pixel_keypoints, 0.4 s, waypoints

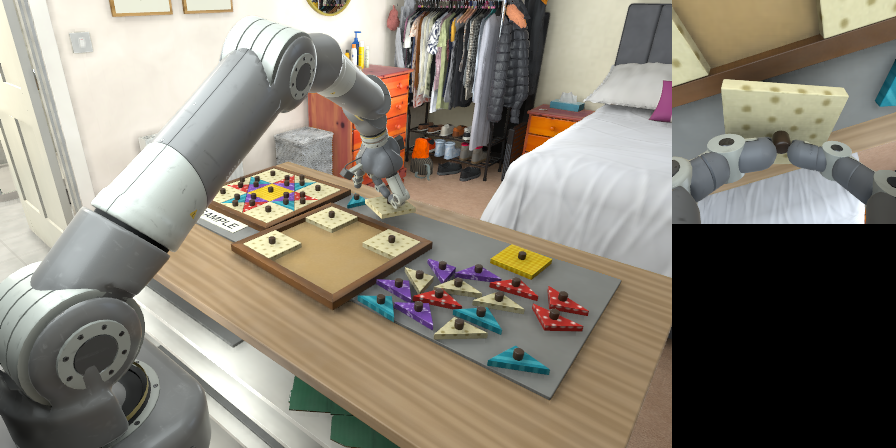R 133 -64 1162, 25 69 68, -47 -52 71, 8, tips 0 -18 158, 30 107 170, 0 13 160, -30 113 167. Base. Camera 533, -1 -90 -44

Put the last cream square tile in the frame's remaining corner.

R527409475543475462543468460t500503498i500498501m500496498r500497502 B500500501
